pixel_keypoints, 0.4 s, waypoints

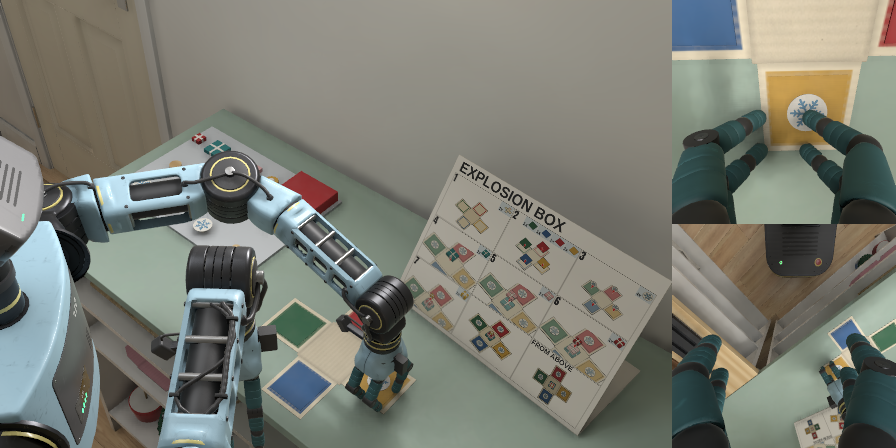R -122 217 979, 0 73 68, -15 -67 72, 112, tips 19 -66 131, 19 66 131, -19 66 131, -19 -66 131. L 73 281 1312, 0 73 69, 68 -51 54, 32, tips 19 25 131, 19 -24 131, -19 -24 131, -19 24 131. Base. Camera 1121, 0 -73 -68

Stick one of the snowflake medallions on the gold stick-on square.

R395665500 L544684502552733503530764501t500499500i500501500m500500500r500500500
